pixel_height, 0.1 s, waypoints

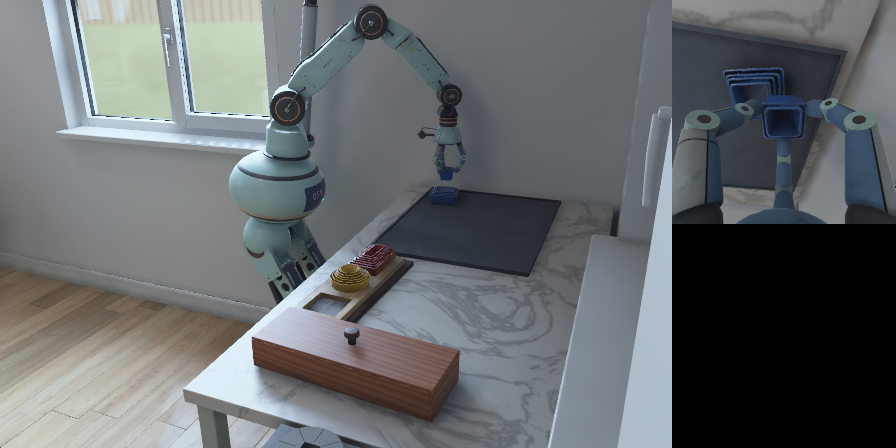R 360 587 2005, 0 100 -1, 75 0 66, 51, tips 0 -35 146, 30 18 146, -26 15 145. Base. Camera 700, -1 36 93, 100 4 0

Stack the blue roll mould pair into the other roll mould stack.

R444173105500497500485t500509498i490490496m507496498 B500500500
